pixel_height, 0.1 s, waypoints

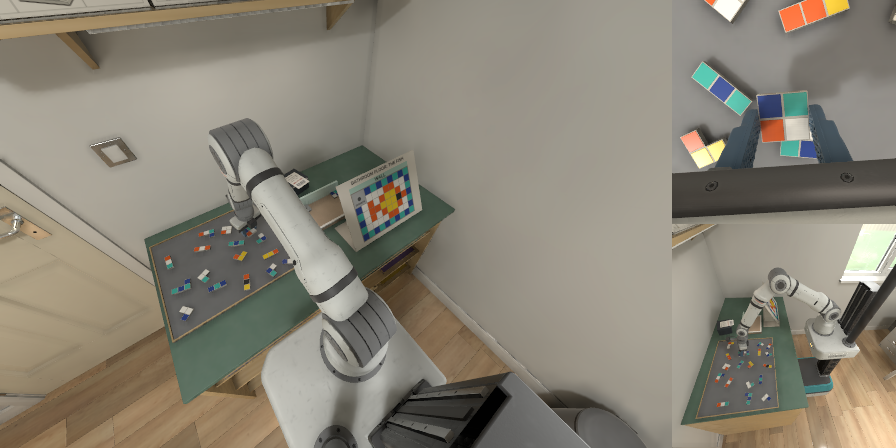R -371 761 584, -20 97 14, 60 0 80, 43. Base. Head -36 51. Camera 827, 0 78 63, 100 0 0

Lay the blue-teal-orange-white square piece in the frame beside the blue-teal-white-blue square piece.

R272221066500510499497 B500500500 E502499
